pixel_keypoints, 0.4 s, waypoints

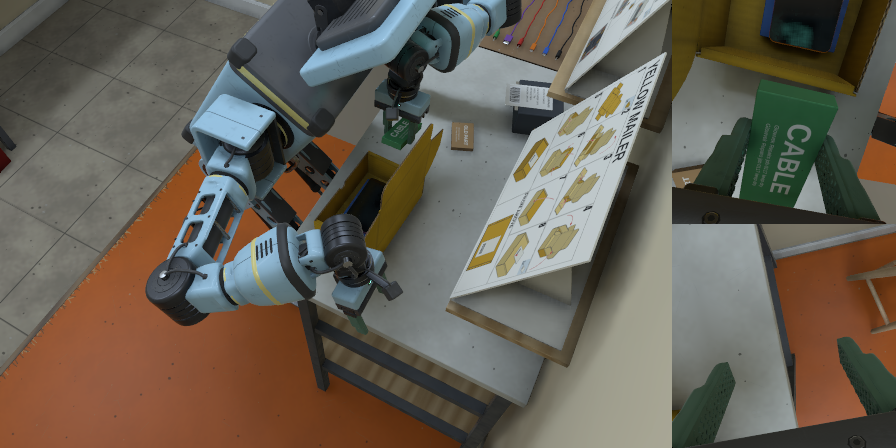R 69 159 1078, 27 62 74, -47 75 -46, 80. L 145 -207 1308, 3 59 81, -85 -41 34, 49. Base. Camera 1951, -4 -54 -84

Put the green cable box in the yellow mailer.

R520571500547592500523657500 L534372464520426462544441463 B500500500
